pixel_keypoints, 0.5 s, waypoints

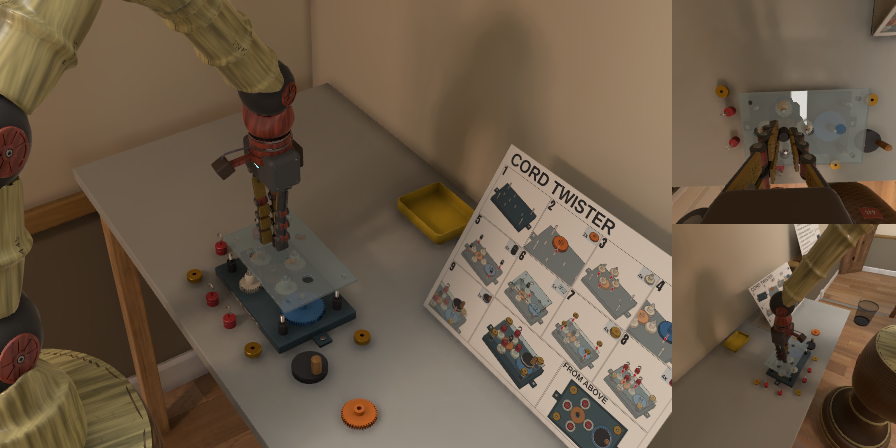R -96 17 1443, 1 77 64, 54 54 -65, 16. Base. Camera 1034, -1 -77 -64

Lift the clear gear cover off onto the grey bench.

R506388554503469547510480555 B500500500
